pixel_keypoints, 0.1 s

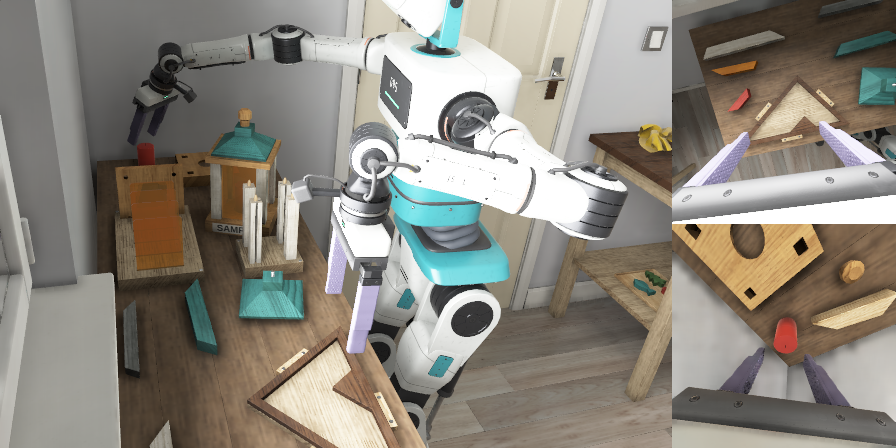R -534 -246 1783, -45 67 59, -43 42 -80, 72. L 13 131 947, -13 87 48, -22 -50 84, 128. Base. Camera 816, 8 -87 -49

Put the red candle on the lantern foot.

R320317502318361502296376502 L520528500 B500500500
